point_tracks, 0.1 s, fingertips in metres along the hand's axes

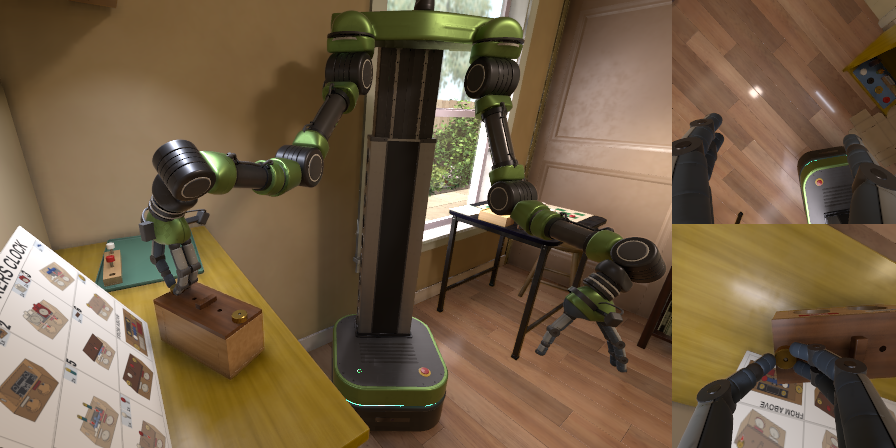R -311 113 618, -2 94 33, 88 17 -44, 16, tips 0 -17 146, 12 15 146, -12 18 147. L 533 288 695, -9 99 12, -97 -11 21, 126, tips 0 75 145, 12 -74 147, -12 -74 147. Base. Camera 1258, 3 -94 -34
0: (165.6, 222.7, 0.578)
1: (169.1, 278.6, 0.626)
2: (181.6, 283.3, 0.610)
3 thumb: (0.000, -0.017, 0.146)
4 index: (0.012, 0.015, 0.146)
5 middle: (-0.012, 0.018, 0.147)
10: (588.3, 301.9, 0.681)
11: (541.4, 348.1, 0.710)
12: (617.1, 361.3, 0.680)
13 thumb: (0.000, 0.075, 0.145)
14 index: (0.012, -0.074, 0.147)
15 middle: (-0.012, -0.074, 0.147)
base: (0.000, 0.000, 0.000)

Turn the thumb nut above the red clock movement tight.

0: (165.8, 223.8, 0.578)
1: (173.5, 279.1, 0.628)
2: (176.4, 283.8, 0.612)
3 thumb: (0.000, -0.016, 0.146)
4 index: (0.012, 0.014, 0.147)
5 middle: (-0.012, 0.013, 0.146)
10: (588.3, 302.2, 0.680)
11: (541.4, 348.4, 0.710)
12: (617.1, 361.5, 0.679)
